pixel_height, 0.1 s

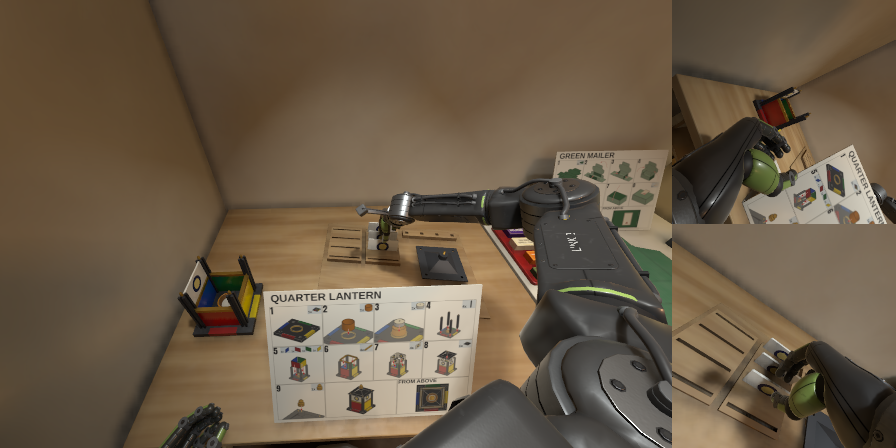R 159 583 598, -1 100 0, 9 0 100, 21, tips 15 29 124, 24 65 125, 6 65 125, -10 40 66, -21 39 59. L -204 526 95, 62 -8 78, 75 -26 -61, 26, tips 15 -27 124, 21 -67 125, 4 -67 126, -12 -68 122, -27 -70 109. Base. Camera 677, 0 66 75, 100 0 0

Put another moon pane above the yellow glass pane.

R383238078500499500501t500500500i500500500m500500500r500500500l500500500 L213421151500500500499t500500500i500500500m500500500r500501500l500500500 B500500500
